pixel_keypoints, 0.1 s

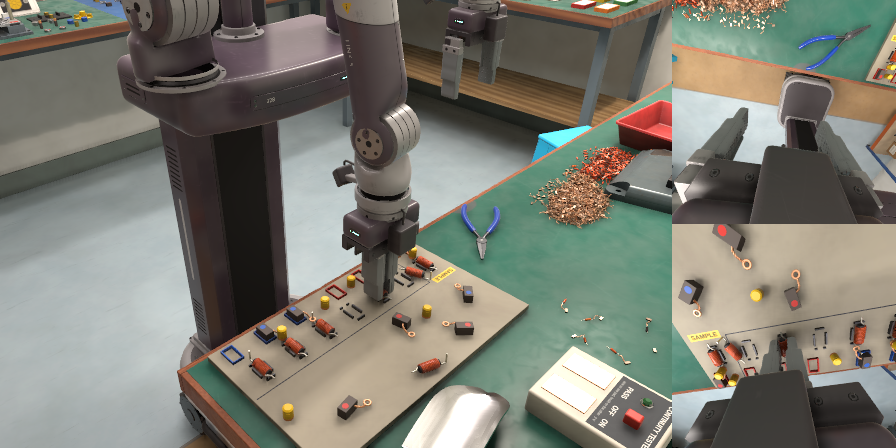R 59 83 789, 1 84 54, -73 37 -58, 11. L 223 -237 969, 0 84 54, -72 37 -58, 94. Base. Camera 526, -1 -84 -54

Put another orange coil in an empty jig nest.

R545481502548586500536599503 L640177500 B500500500
